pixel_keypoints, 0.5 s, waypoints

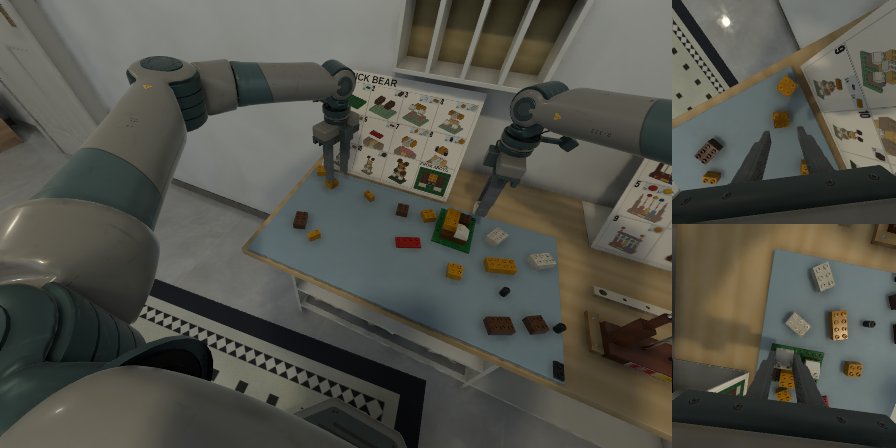R 370 -45 691, 0 66 75, -40 69 -61, 30. L 3 -153 813, 1 66 75, 70 -54 47, 48. Camera 580, 0 -66 -75

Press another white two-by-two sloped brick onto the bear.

R657414510637467496636475523 L494370521503415519486431520
